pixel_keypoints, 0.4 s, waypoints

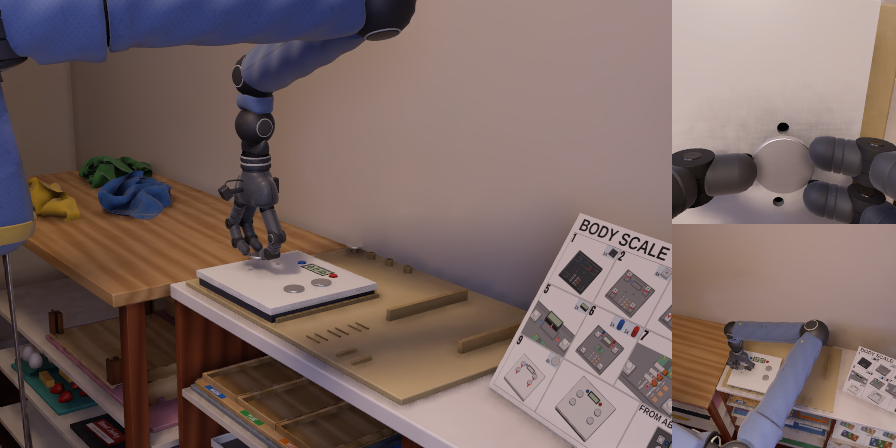R -157 62 1770, 0 96 29, -61 -23 76, 29, tips 0 -28 159, 15 24 161, -15 23 161. Base. Camera 588, 2 -97 -26

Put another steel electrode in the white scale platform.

R416464496421554500412546494t500506497i500493497m500494498 B500500500
